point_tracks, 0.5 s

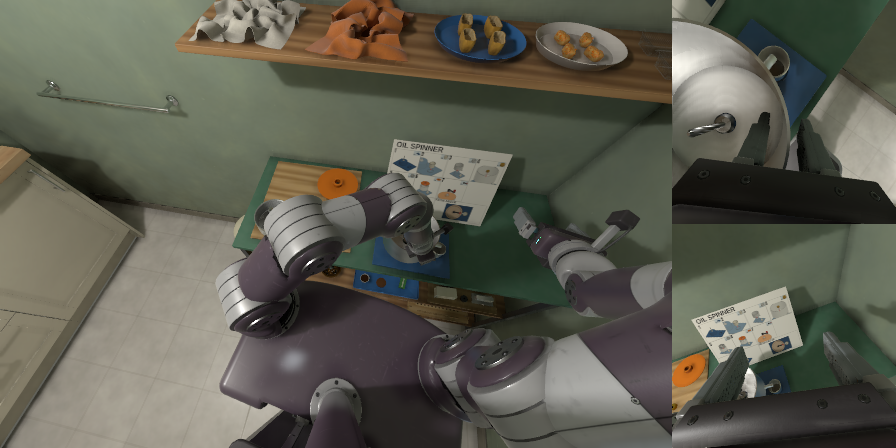R 454 -2 545, 33 -46 83, 92 35 -17, 94. L 299 105 856, 37 35 86, 25 86 -45, 36. Base. Camera 924, 0 -49 -87
0: (568.6, 252.9, 0.446)
1: (516.8, 213.0, 0.555)
2: (572.6, 231.2, 0.536)
10: (420.1, 244.1, 0.752)
11: (426.1, 261.4, 0.843)
12: (419.4, 246.5, 0.868)
base: (0.000, 0.000, 0.000)

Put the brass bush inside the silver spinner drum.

0: (568.5, 252.8, 0.446)
1: (516.7, 213.0, 0.555)
2: (572.6, 231.2, 0.536)
10: (423.7, 239.3, 0.721)
11: (429.5, 257.6, 0.812)
12: (422.5, 242.3, 0.837)
